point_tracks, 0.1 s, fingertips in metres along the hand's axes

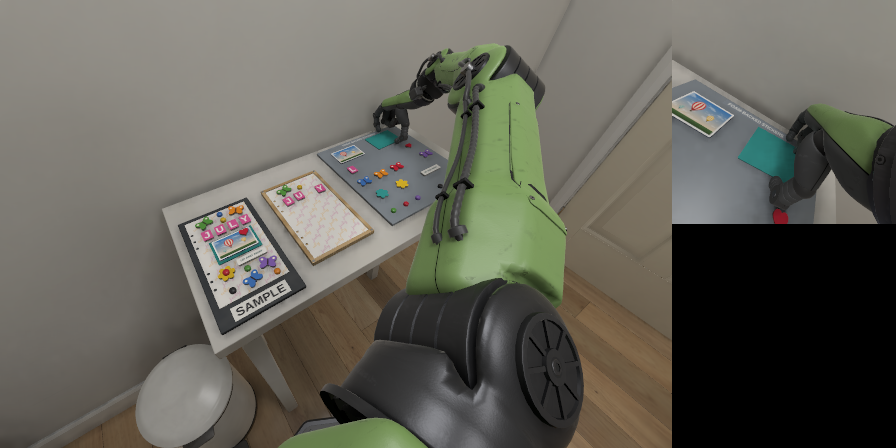R 144 -247 800, -10 72 69, -60 -60 53, 39, tips 15 10 116, 15 84 117, 6 44 74, -10 40 66. Base. Head -51 48. Camera 441, 0 -67 -75
0: (397.2, 90.5, 0.717)
1: (393.9, 139.6, 0.784)
2: (379.3, 130.5, 0.816)
3 thumb: (0.015, 0.010, 0.116)
4 index: (0.015, 0.084, 0.117)
5 middle: (0.006, 0.044, 0.074)
6 ring: (-0.010, 0.040, 0.066)
base: (0.000, 0.000, 0.000)
head: (-0.893, 0.841)

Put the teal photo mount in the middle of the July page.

0: (396.4, 92.4, 0.721)
1: (392.9, 140.7, 0.789)
2: (379.2, 132.1, 0.819)
3 thumb: (0.015, 0.012, 0.114)
4 index: (0.015, 0.081, 0.115)
5 middle: (0.007, 0.044, 0.074)
head: (-0.891, 0.841)
